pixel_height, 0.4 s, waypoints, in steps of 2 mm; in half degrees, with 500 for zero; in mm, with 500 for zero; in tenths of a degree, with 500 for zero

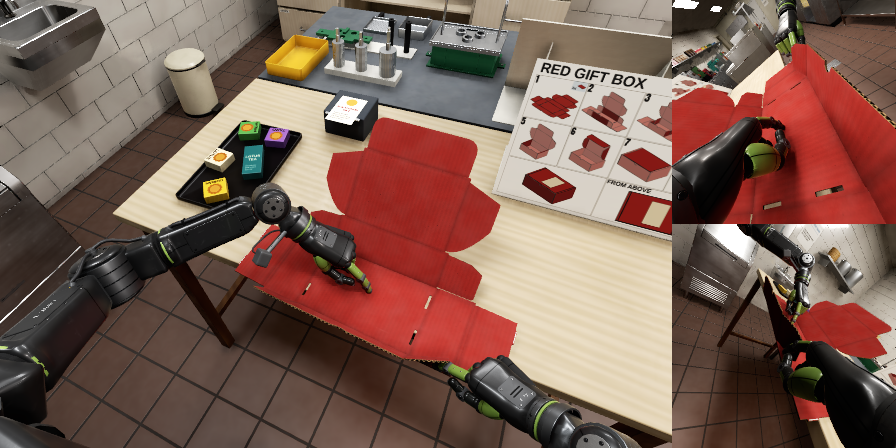R 181 695 199, -17 95 25, -57 -30 76, 0, tips 32 78 95, 29 109 121, 5 40 64, -10 38 59, -22 37 54. L -29 696 428, 11 99 -2, -95 12 30, 0, tips 32 -78 94, 29 -110 121, 6 -40 64, -10 -37 59, -22 -38 55. Base. Camera 1549, -4 77 64, 100 5 0

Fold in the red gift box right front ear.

R448349436487474489500t500500500i500500500m500500500r500499500l500500500 L337281419502500506500t500500500i498526505m500499500r500500500l500500500 B500500500
